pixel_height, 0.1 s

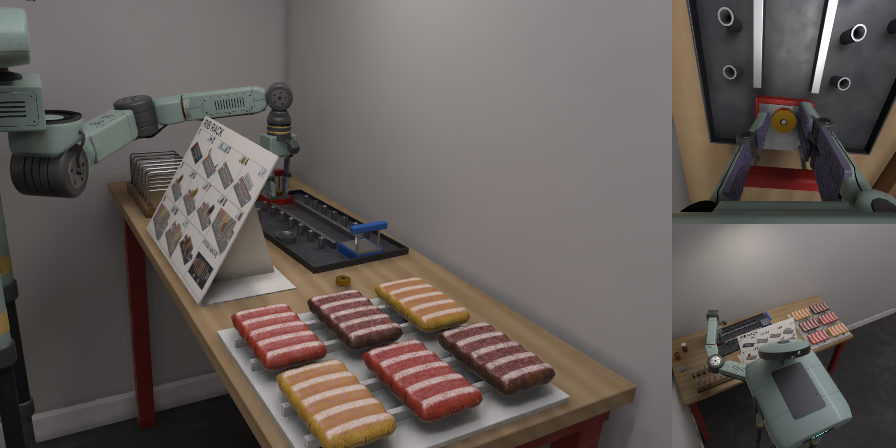R -136 467 1583, -1 100 0, -79 0 -61, 35. Base. Camera 505, 2 34 94, 100 -5 0

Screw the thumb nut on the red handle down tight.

R277187038500441499500 B500500500
